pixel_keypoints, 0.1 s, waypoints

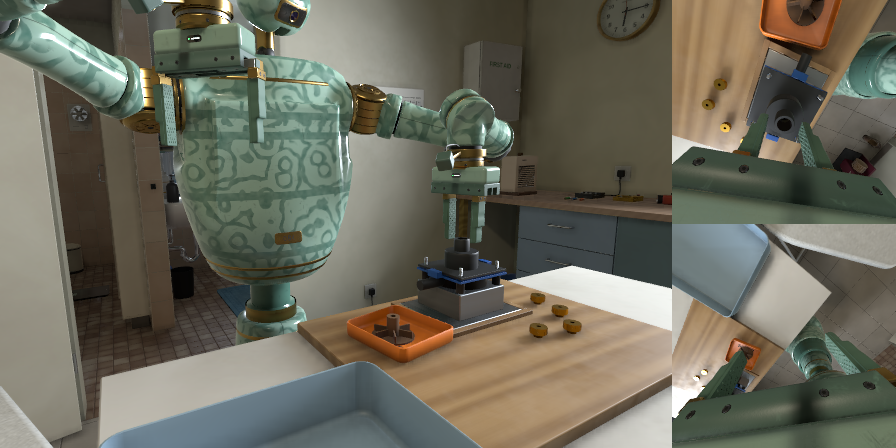R -155 -111 508, 2 99 16, -97 -2 23, 110. L 230 18 742, 2 99 16, -61 -11 78, 44. Base. Camera 309, -2 -99 -17

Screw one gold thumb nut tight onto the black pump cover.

R369213499424363500330368498 L633396497615494495647499500 B500500500
